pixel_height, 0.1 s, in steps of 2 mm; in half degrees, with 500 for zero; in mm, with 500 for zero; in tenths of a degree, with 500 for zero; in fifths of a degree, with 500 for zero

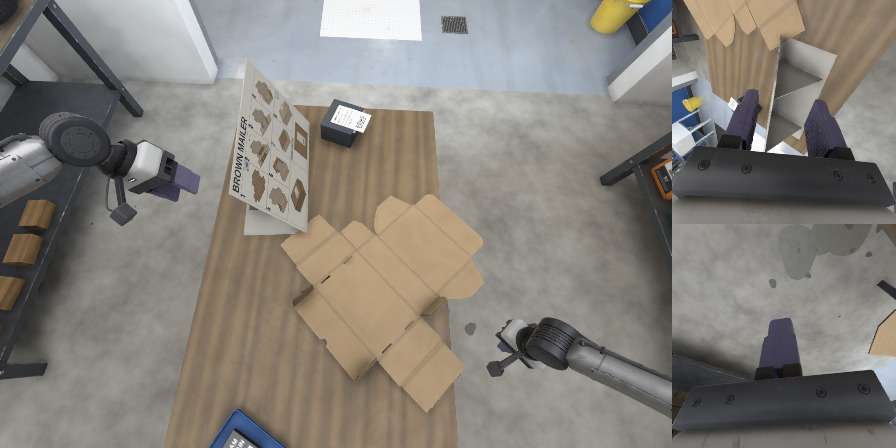R 423 812 10, -1 100 1, -66 -1 75, 0. L -299 521 289, 51 86 1, -86 51 -1, 50. Base. Head 3 68. Camera 1668, 0 93 38, 100 0 0

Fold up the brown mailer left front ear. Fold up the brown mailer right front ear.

R506342428500500500501 L181185574500500500500 B519500500
